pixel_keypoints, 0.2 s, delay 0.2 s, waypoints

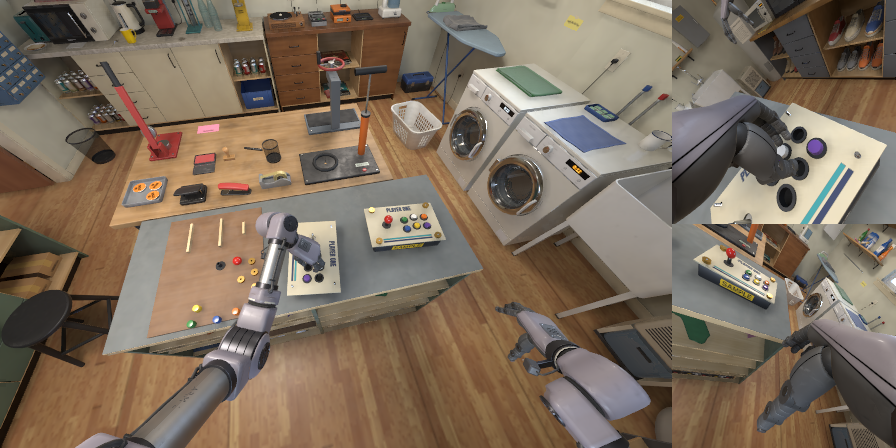R 459 289 600, 0 54 84, 20 -82 53, 96, tips 15 -12 123, 26 105 124, 5 106 125, -16 106 122, -40 102 103. L -94 149 794, 0 54 84, -94 -28 18, 30, tips 14 -25 124, 22 -70 125, 5 -69 126, -11 -40 65, -27 -38 58. Base. Head 11 57. Camera 855, 0 -54 -84

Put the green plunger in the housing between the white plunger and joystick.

R704650500 L437558473438573479453583473t500499500i500500500m500499499r500500501l500500500 B500500500 E499500
